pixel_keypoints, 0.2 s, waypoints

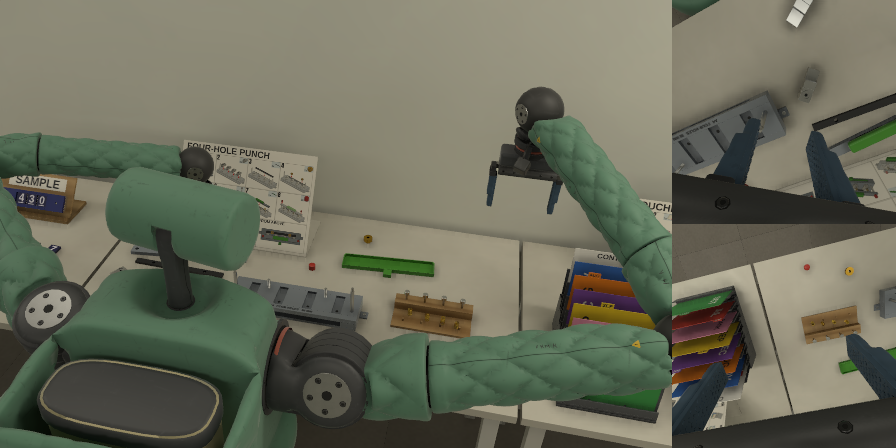R 376 -43 1411, -2 81 58, -98 -14 16, 110. L -334 31 1747, -1 81 59, -64 -45 62, 44. Base. Camera 1296, 2 -81 -59

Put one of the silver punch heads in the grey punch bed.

R691391500714474500650461500 L339520507342567507349585507 B500500500
